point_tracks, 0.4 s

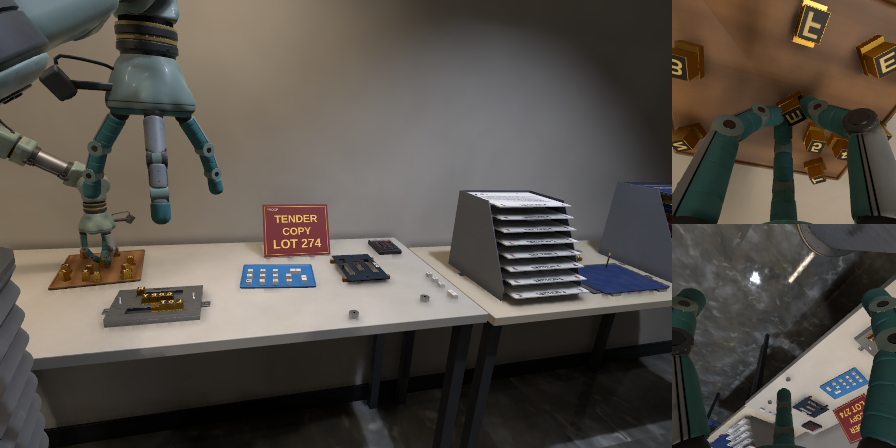R -209 -36 452, -6 96 29, -43 -28 86, 142, tips 0 -82 147, 71 41 147, -71 41 147. L -720 105 1178, -6 96 29, 93 16 -34, 10, tips 0 25 149, 6 -4 145, -6 -4 145. Base. Camera 519, 6 -96 -29
0: (149.8, 84.2, 0.418)
1: (159.8, 209.6, 0.383)
2: (155.7, 179.3, 0.522)
3: (0.000, -0.082, 0.147)
4: (0.071, 0.041, 0.147)
5: (-0.071, 0.041, 0.147)
10: (95.8, 219.8, 1.143)
11: (104.1, 258.2, 1.173)
12: (97.0, 256.3, 1.183)
13: (0.000, 0.025, 0.149)
14: (0.006, -0.004, 0.145)
15: (-0.006, -0.004, 0.145)
base: (0.000, 0.000, 0.000)

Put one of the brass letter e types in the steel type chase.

0: (149.2, 84.0, 0.417)
1: (159.5, 209.7, 0.382)
2: (155.4, 179.1, 0.521)
10: (93.5, 201.2, 1.127)
11: (100.7, 240.3, 1.158)
12: (96.0, 239.1, 1.165)
13: (0.000, 0.000, 0.137)
14: (-0.004, 0.012, 0.135)
15: (0.004, 0.013, 0.134)
